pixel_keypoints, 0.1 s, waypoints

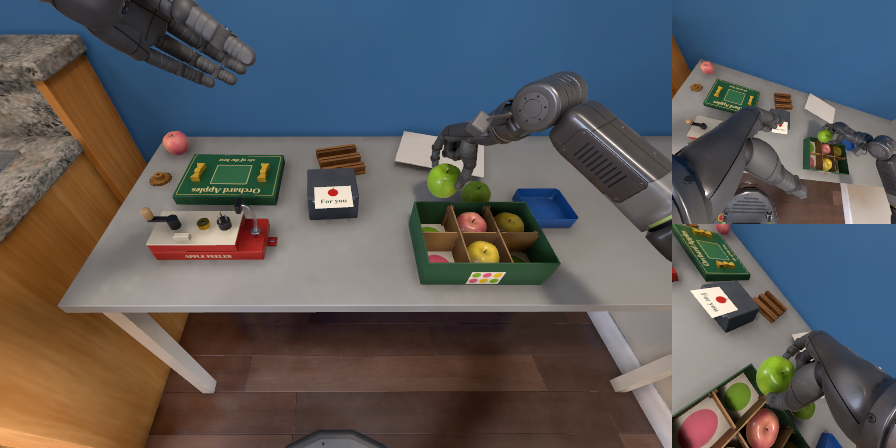R 227 -106 638, -7 68 73, -44 -68 59, 40, tips 15 8 125, 15 82 125, 6 44 64, -10 41 57, -22 41 52. L -97 -171 315, 81 37 46, 28 44 -85, 96, tips 15 12 123, 21 -106 124, 4 -106 125, -13 -107 122, -28 -104 102. Base. Head 0 46. Camera 572, 0 -66 -75

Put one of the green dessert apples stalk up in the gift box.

R683349414661446431643426419t500514499i501486498m500501499r500502499l500501499 L267127500404244500402249500 B500500500 E495501
